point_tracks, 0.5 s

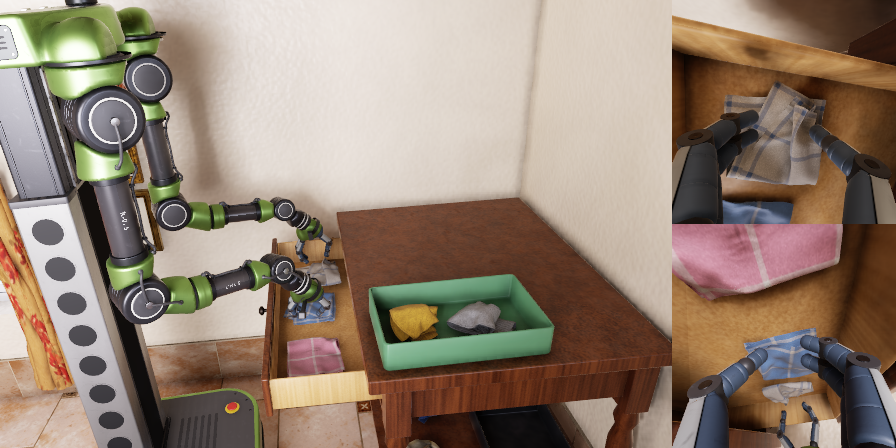R -77 255 1459, 2 63 78, -100 -1 4, 36, tips 0 -27 146, 12 26 146, -12 26 146. L -70 110 1767, 17 79 59, 97 -23 3, 56, tips 0 37 146, 12 -36 147, -12 -36 147. Base. Camera 1542, -5 -90 -43
0: (305.7, 289.4, 1.366)
1: (318.1, 311.4, 1.458)
2: (298.9, 311.0, 1.460)
3: (0.000, -0.027, 0.146)
4: (0.012, 0.026, 0.146)
5: (-0.012, 0.026, 0.146)
10: (308.1, 227.8, 1.696)
11: (325.4, 252.1, 1.769)
12: (304.4, 257.1, 1.766)
13: (0.000, 0.037, 0.146)
14: (0.012, -0.036, 0.147)
15: (-0.012, -0.036, 0.147)
base: (0.000, 0.000, 0.000)

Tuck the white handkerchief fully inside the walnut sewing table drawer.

0: (305.7, 289.4, 1.366)
1: (318.2, 311.4, 1.458)
2: (298.8, 311.0, 1.460)
10: (304.7, 224.6, 1.689)
11: (323.3, 248.8, 1.759)
12: (302.2, 254.1, 1.760)
14: (0.012, -0.035, 0.147)
15: (-0.012, -0.035, 0.147)
